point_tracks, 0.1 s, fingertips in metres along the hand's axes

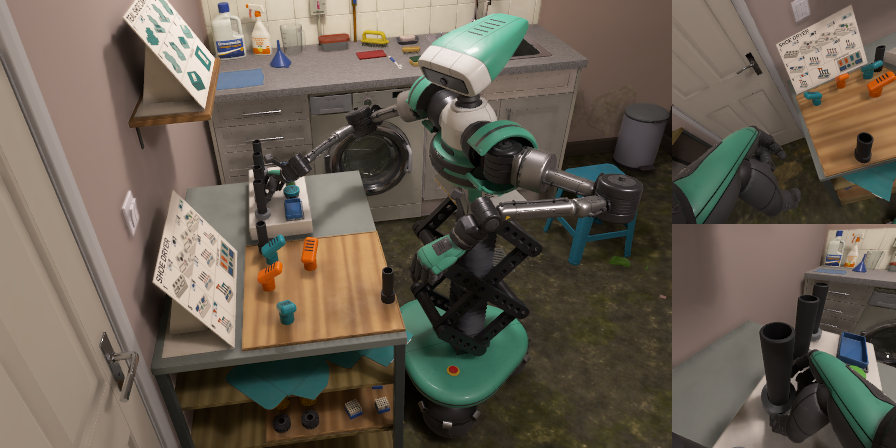R -254 -96 1939, -49 79 36, -29 -54 79, 30, tips 12 17 124, 16 78 126, 6 45 63, -10 43 56, -22 42 51. L 219 124 1328, -1 68 73, 95 -21 21, 29, tips 15 -16 125, 15 -77 126, 7 -44 74, -10 -41 66, -21 -39 59. Base. Camera 1118, -6 -81 -58
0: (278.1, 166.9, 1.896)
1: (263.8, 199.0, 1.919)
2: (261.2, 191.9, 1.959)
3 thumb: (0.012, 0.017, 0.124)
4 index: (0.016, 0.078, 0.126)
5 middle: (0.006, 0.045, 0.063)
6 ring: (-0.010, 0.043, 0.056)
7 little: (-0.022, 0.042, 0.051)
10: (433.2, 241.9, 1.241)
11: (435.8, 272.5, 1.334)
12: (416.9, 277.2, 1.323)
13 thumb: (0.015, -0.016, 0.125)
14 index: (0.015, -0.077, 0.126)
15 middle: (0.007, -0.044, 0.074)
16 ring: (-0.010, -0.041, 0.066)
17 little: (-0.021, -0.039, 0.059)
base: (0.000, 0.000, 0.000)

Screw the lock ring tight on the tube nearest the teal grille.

0: (277.9, 166.9, 1.895)
1: (263.5, 198.8, 1.919)
2: (261.1, 191.6, 1.960)
3 thumb: (0.012, 0.016, 0.124)
4 index: (0.017, 0.079, 0.126)
7 little: (-0.021, 0.041, 0.052)
10: (433.0, 242.0, 1.241)
11: (435.8, 272.5, 1.334)
12: (416.8, 277.3, 1.323)
17 little: (-0.022, -0.039, 0.059)
base: (0.000, 0.000, -0.001)
